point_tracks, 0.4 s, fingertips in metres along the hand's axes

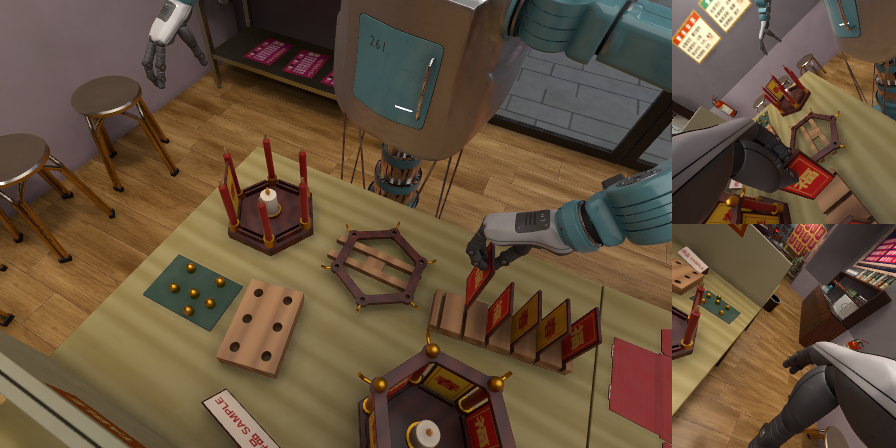R -345 -342 826, -3 60 80, -66 59 -47, 96, tips 15 -12 123, 24 105 124, 6 106 125. L 242 58 579, -2 60 80, 94 28 -19, 2, tips 15 -38 125, 24 -56 125, 6 -54 126. Base. Camera 1500, 3 -60 -80
0: (161.8, 13.5, 0.731)
1: (201.9, 60.0, 0.854)
2: (157.7, 80.8, 0.799)
3 thumb: (0.015, -0.012, 0.123)
4 index: (0.024, 0.105, 0.124)
5 middle: (0.006, 0.106, 0.125)
10: (521.6, 211.7, 0.484)
11: (496.4, 261.9, 0.577)
12: (482.2, 257.7, 0.582)
13 thumb: (0.015, -0.038, 0.125)
14 index: (0.024, -0.056, 0.125)
15 middle: (0.006, -0.054, 0.126)
base: (0.000, 0.000, 0.000)

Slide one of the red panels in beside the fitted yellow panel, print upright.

0: (161.8, 13.6, 0.731)
1: (201.9, 60.0, 0.854)
2: (157.7, 80.8, 0.799)
10: (476.5, 154.3, 0.490)
11: (457.9, 213.5, 0.583)
12: (445.6, 208.9, 0.588)
13 thumb: (0.015, -0.043, 0.123)
14 index: (0.024, -0.054, 0.125)
15 middle: (0.006, -0.051, 0.125)
